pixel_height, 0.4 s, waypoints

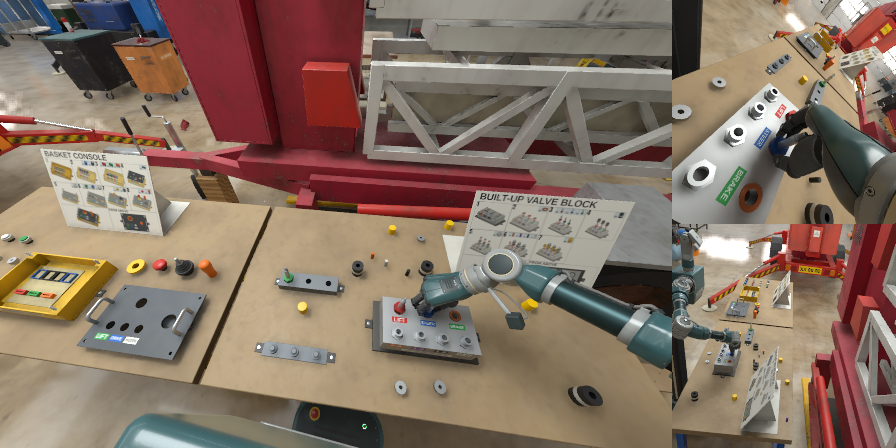R 248 612 222, -3 100 -1, -100 -3 -1, 20, tips 13 29 124, 24 66 125, 6 63 124, -10 40 59, -21 40 53. Base. Camera 698, 0 76 65, 100 0 0

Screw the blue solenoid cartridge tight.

R428309087500573500485t506517495i498488496m500493498r500501498l500501498 B500500500
